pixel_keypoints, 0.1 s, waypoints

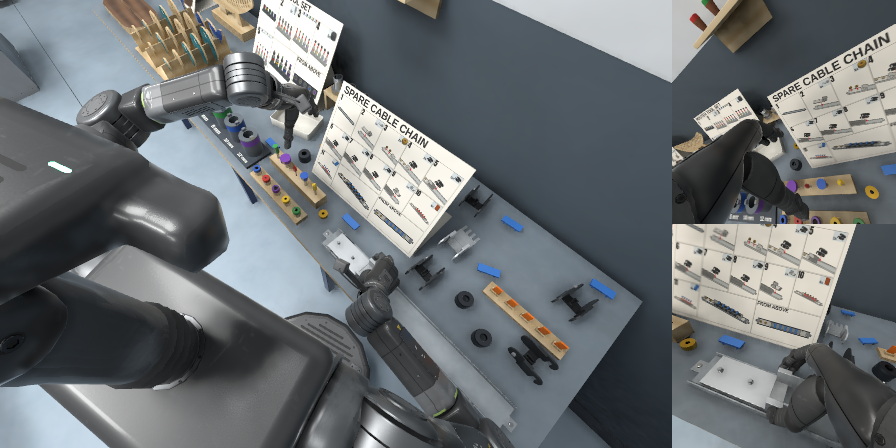R 83 120 811, -26 11 96, 76 -59 27, 52, tips 15 12 124, 24 79 126, 7 79 125, -10 43 56, -22 42 51. L -84 -232 738, 3 47 88, -49 78 -39, 96, tips 15 12 123, 21 -106 124, 4 -106 125, -13 -107 122, -28 -104 102. Base. Camera 817, -3 -46 -88

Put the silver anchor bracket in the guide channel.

R549570512522578513538558508t503532493i499484497m499484496r500500500l500500500 L457291501 B500500500
